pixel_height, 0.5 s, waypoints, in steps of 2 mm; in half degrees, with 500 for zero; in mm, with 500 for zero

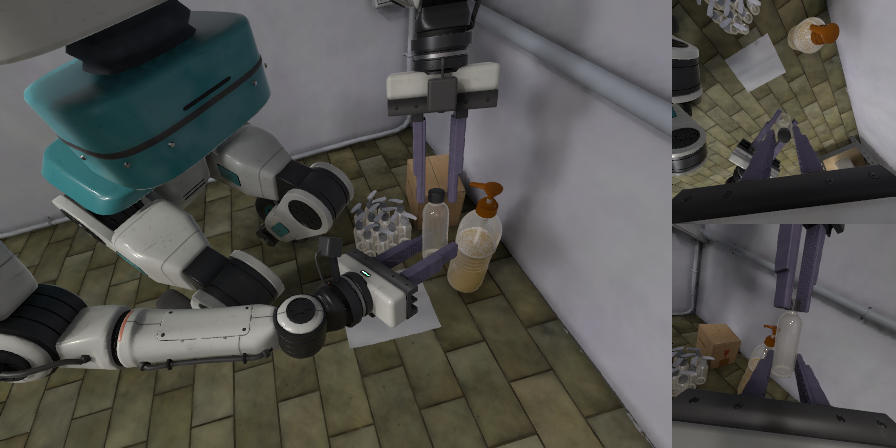R 103 437 302, 78 25 57, 62 -28 -73, 37. L 99 345 334, -2 93 -38, 99 -4 -14, 32. Camera 833, -11 76 64, 99 15 0

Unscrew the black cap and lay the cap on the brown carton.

R437245198500500500492 L436191244498610455500
